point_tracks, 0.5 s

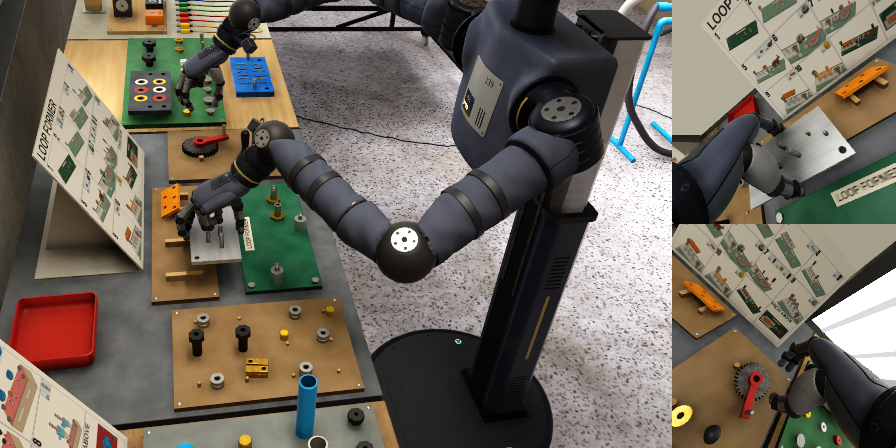R -306 -277 1617, -8 80 60, -93 16 -33, 42, tips 15 18 124, 24 75 125, 6 75 125, -10 40 66, -21 39 60. L -228 10 1313, -8 79 60, 98 -6 21, 83, tips 15 1 125, 23 -98 127, 7 -96 125, -10 -41 58, -21 -40 52. Base. Camera 890, 8 -79 -60
0: (199.8, 53.1, 1.545)
1: (214.8, 100.8, 1.628)
2: (188.1, 103.5, 1.607)
3: (0.015, 0.018, 0.124)
4: (0.024, 0.075, 0.125)
5: (0.006, 0.075, 0.125)
6: (-0.010, 0.040, 0.066)
7: (-0.021, 0.039, 0.060)
10: (211.5, 174.9, 1.241)
11: (240.7, 227.0, 1.324)
12: (184.7, 230.3, 1.302)
13: (0.015, 0.001, 0.125)
14: (0.023, -0.098, 0.127)
15: (0.007, -0.096, 0.125)
16: (-0.010, -0.041, 0.058)
17: (-0.021, -0.040, 0.052)
base: (0.000, 0.000, 0.000)

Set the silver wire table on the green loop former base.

0: (199.8, 53.1, 1.545)
1: (214.8, 100.9, 1.628)
2: (188.2, 103.6, 1.607)
5: (0.006, 0.076, 0.125)
6: (-0.010, 0.041, 0.065)
10: (272.2, 171.9, 1.264)
11: (293.7, 223.3, 1.346)
12: (247.5, 226.3, 1.327)
13: (0.015, -0.029, 0.124)
14: (0.022, -0.088, 0.128)
15: (0.006, -0.079, 0.124)
16: (-0.010, -0.042, 0.056)
17: (-0.021, -0.042, 0.051)
